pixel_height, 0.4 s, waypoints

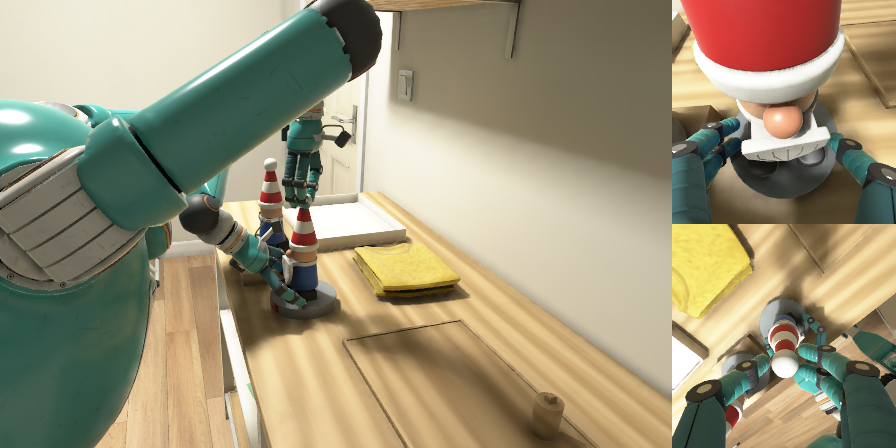R -48 277 866, -1 100 0, -35 0 -94, 29, tips 0 -24 145, 12 23 146, -12 22 146. L -66 458 859, 70 68 20, 20 8 -98, 91, tips 0 55 145, 12 -54 147, -12 -54 147. Base. Camera 499, 1 35 93, 100 -3 0

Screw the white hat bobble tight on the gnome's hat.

R304197220500403500500t500500500i500499500m500500500 L294288033501500502498t500499501i500500500m500502500
